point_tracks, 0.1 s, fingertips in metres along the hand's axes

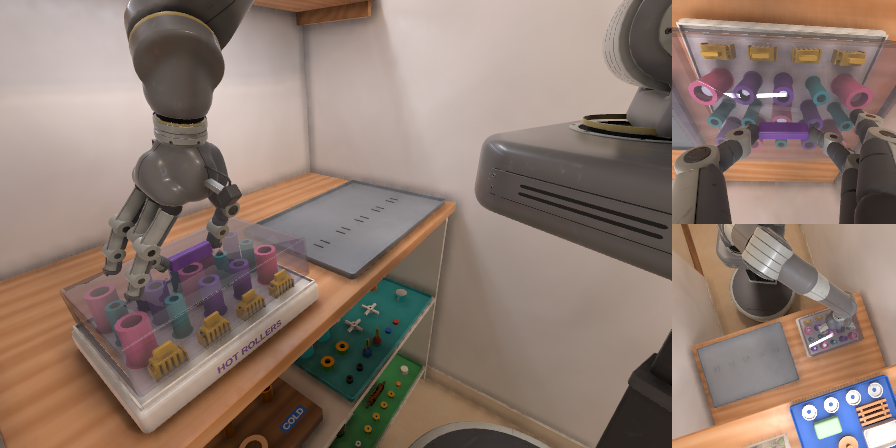R -227 36 498, -20 81 54, -61 33 -72, 63, tips 0 -45 176, 30 95 177, 0 42 178, -30 94 176. Base. Camera 392, -2 -90 -43
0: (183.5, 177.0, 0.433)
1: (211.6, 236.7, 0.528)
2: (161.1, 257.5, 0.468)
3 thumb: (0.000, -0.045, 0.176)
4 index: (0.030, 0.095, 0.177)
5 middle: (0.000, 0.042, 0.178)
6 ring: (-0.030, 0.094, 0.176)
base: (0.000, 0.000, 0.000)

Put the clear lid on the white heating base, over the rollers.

0: (183.1, 178.7, 0.433)
1: (206.6, 239.4, 0.523)
2: (165.1, 256.7, 0.473)
3 thumb: (0.000, -0.013, 0.167)
4 index: (0.030, 0.094, 0.177)
5 middle: (0.000, -0.004, 0.162)
6 ring: (-0.030, 0.095, 0.176)
